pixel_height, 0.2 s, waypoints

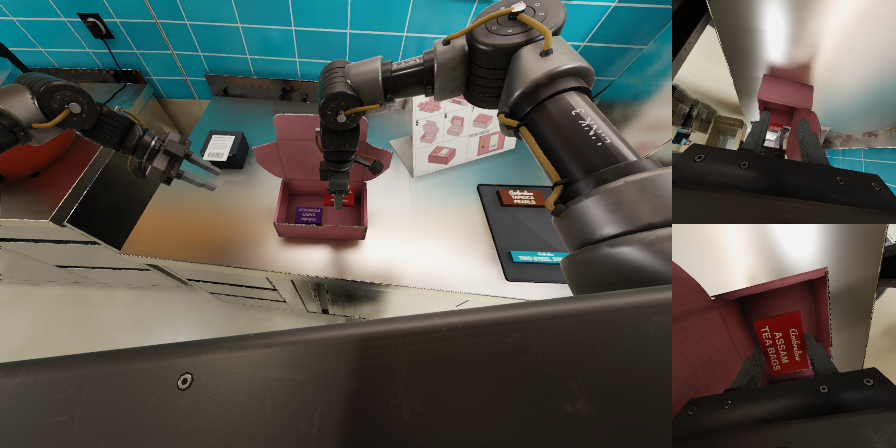R 7 534 398, 0 100 0, -4 0 -100, 54. L -307 475 406, 71 70 -3, 4 0 100, 39. Base. Camera 652, 0 87 50, 100 0 0

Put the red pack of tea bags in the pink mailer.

R337201086500500500490 L212178177 B500500500
